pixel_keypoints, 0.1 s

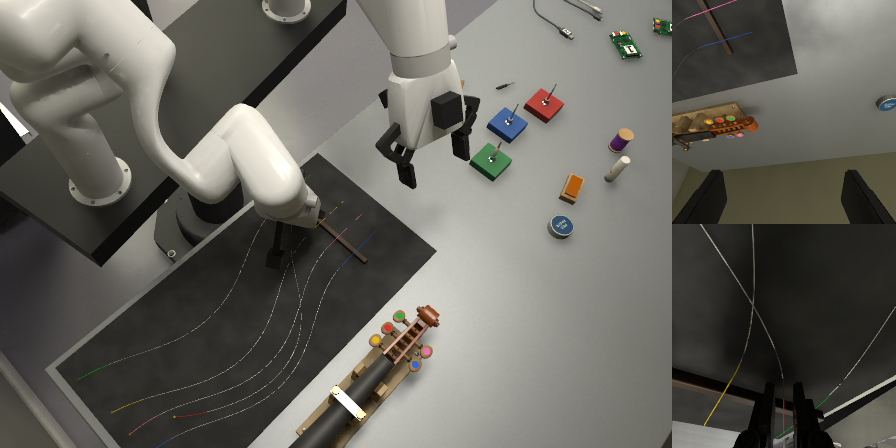R -76 -21 981, 2 14 99, -97 -22 5, 15. L 144 -87 801, 22 79 58, 85 -44 28, 89. Camera 890, 5 -47 -88

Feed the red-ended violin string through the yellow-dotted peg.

R449464502466485501447479501 L587296500
